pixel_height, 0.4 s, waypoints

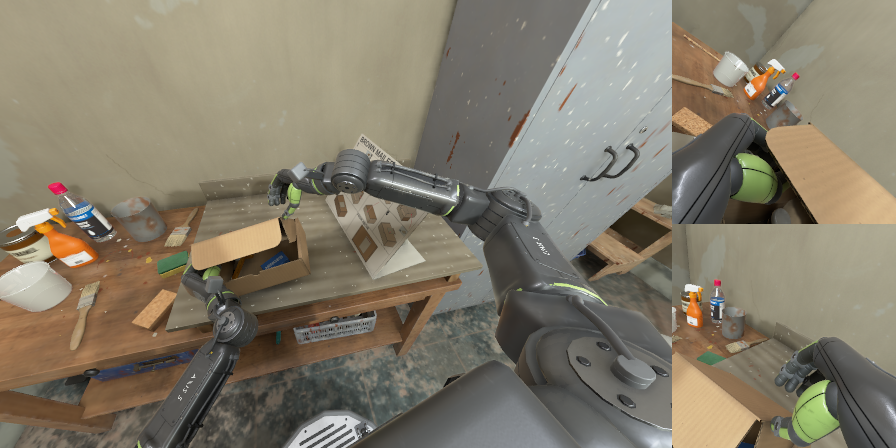R -143 343 430, -52 85 -7, -56 -28 78, 31, tips 6 20 124, 21 65 125, 4 66 125, -13 66 121, -28 68 109. L -324 457 367, -12 11 99, 99 1 12, 0, tips 18 -42 124, 19 -56 126, 4 -50 124, -12 -45 119, -27 -50 110. Base. Head -24 43. Camera 660, 0 68 73, 100 0 0

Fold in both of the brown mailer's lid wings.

R255215310514470495489t518512499i500500500r500501500l501500500 L213254204500502500500t502469483i500523490m501507496r500500500l500501500 B500500500
